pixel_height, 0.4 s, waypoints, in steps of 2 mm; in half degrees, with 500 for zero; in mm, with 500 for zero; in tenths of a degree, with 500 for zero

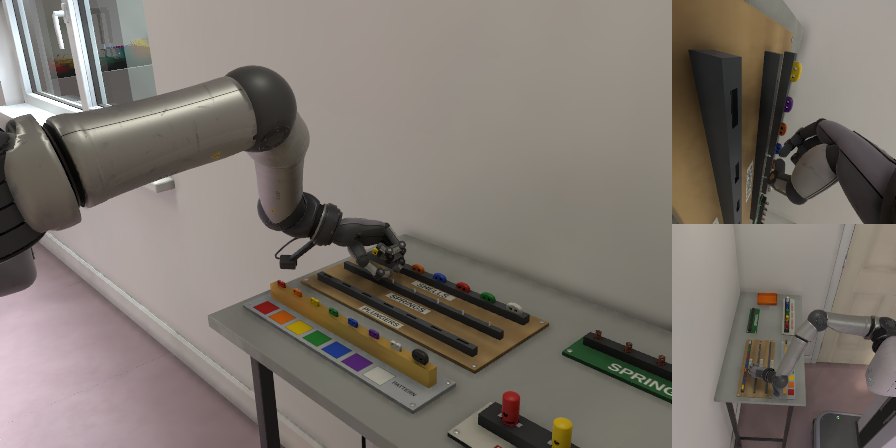R 69 451 901, 59 61 -53, 72 -9 69, 0, tips 14 31 90, 15 49 92, 6 37 62, -8 34 55. Base. Camera 1265, -2 38 93, 100 5 0

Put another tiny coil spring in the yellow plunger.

R395280401t500500500i499499500m500500499r500500499 B500500500
